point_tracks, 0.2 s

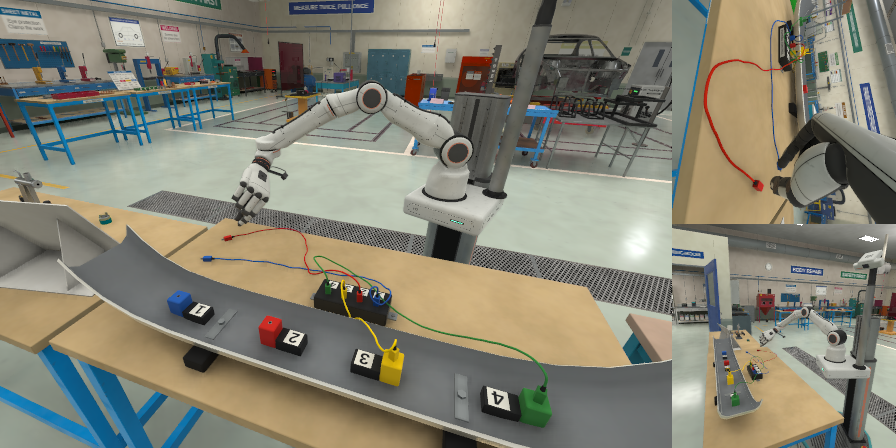R -332 -19 1068, -59 80 8, 43 39 -81, 6, tips 21 47 177, 23 86 178, 9 61 105, -14 57 94, -31 55 84. Base. Camera 580, 2 -88 -48
0: (259.5, 189.7, 1.058)
1: (239.2, 216.3, 1.078)
2: (240.5, 219.1, 1.057)
3: (0.021, 0.047, 0.177)
4: (0.023, 0.086, 0.178)
5: (0.009, 0.061, 0.105)
6: (-0.014, 0.057, 0.094)
7: (-0.031, 0.055, 0.084)
base: (0.000, 0.000, 0.000)

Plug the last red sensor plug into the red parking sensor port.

0: (257.7, 192.8, 1.078)
1: (236.2, 218.3, 1.090)
2: (238.1, 221.2, 1.071)
4: (0.022, 0.085, 0.178)
5: (0.009, 0.061, 0.106)
7: (-0.030, 0.055, 0.085)
